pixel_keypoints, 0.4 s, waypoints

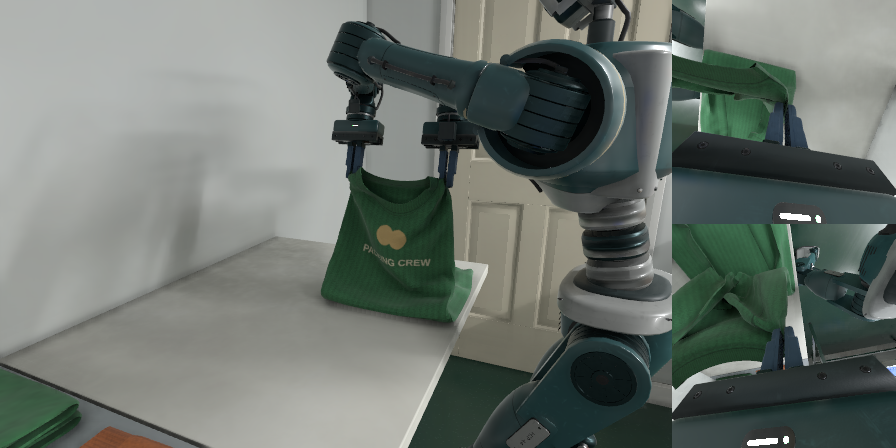R 228 -88 929, -11 99 -3, 89 9 -44, 5. L 39 -116 1032, -13 99 -3, -90 -10 43, 5. Base. Camera 1226, -1 -97 -24

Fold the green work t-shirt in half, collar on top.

R611350470600438469609439472 L517349473504426474517427471 B506472500
